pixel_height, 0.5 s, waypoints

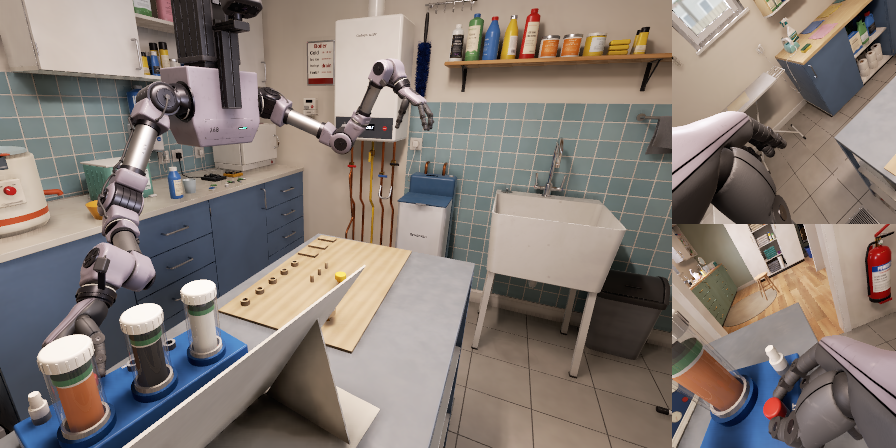R -407 433 456, 66 55 -52, -71 22 -67, 6, tips 13 33 124, 22 65 126, 5 45 63, -12 43 55, -28 40 51. L 280 73 1310, 0 100 0, -80 0 60, 96, tips 15 12 123, 26 -105 124, 5 -106 125, -16 -106 122, -40 -102 103. Base. Camera 496, 0 33 94, 100 -1 0

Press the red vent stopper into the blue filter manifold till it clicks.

R088374065500500500509t501494500i500504500m500500506r500498505l500498505 L411125424t500500500 B500500500
